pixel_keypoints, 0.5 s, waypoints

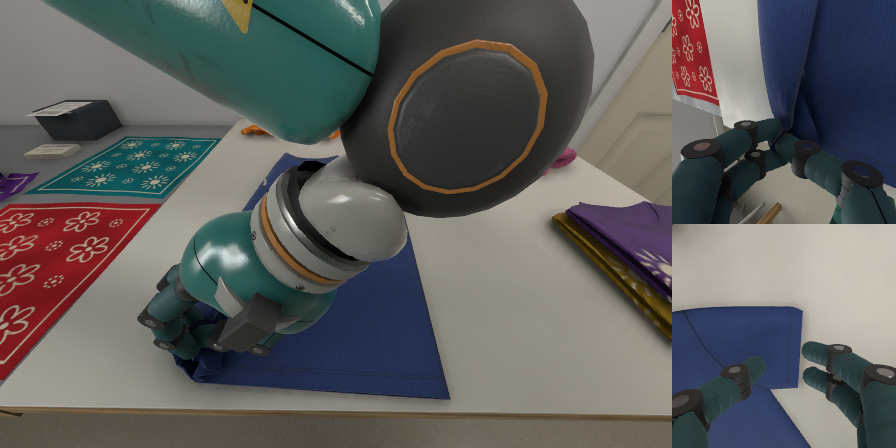R 171 -123 387, 0 74 67, 87 33 -37, 29, tips 0 -24 146, 12 22 147, -12 23 147. L -115 94 204, -65 56 51, 76 56 35, 0, tips 0 2 141, 12 -10 146, -12 -2 143. Base. Head 0 42. Camera 1049, 0 -74 -67

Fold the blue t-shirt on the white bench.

R631250499588379502622390497t500500500i500501500m500501500 L472594601388679539368664535t500482489i500521489m500513493 B500500500 E499500
